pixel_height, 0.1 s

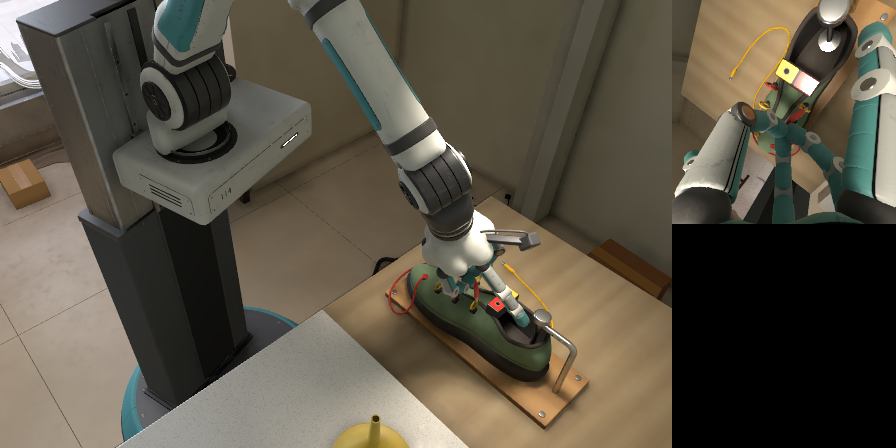R 208 676 599, 35 92 19, -89 39 -23, 0, tips 0 -8 135, 101 -33 139, 7 3 137, -5 5 135, -106 -34 136. Base. Camera 825, 0 69 73, 100 0 0

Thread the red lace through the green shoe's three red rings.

R471270153487487501500t500505496i500500500m493497496r504497497l500500500 B500500500
